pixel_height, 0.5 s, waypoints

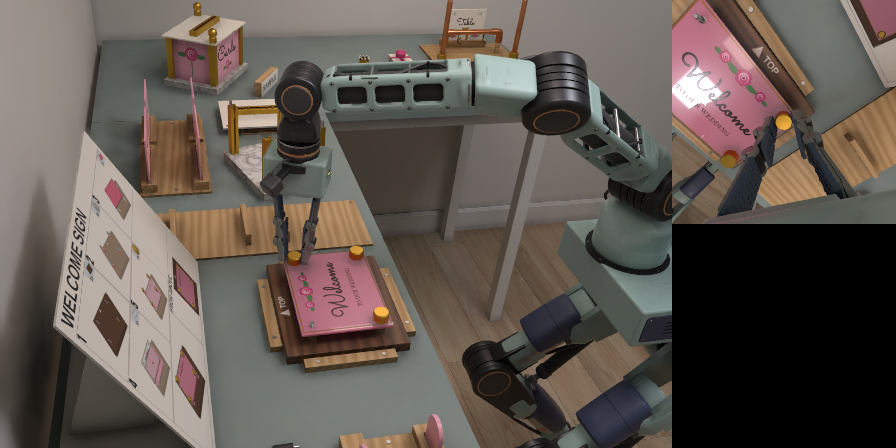R -27 691 926, -1 100 1, -99 -1 17, 24. Base. Camera 761, 3 57 82, 100 -6 0

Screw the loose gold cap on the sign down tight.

R295247071501562500489 B500500500
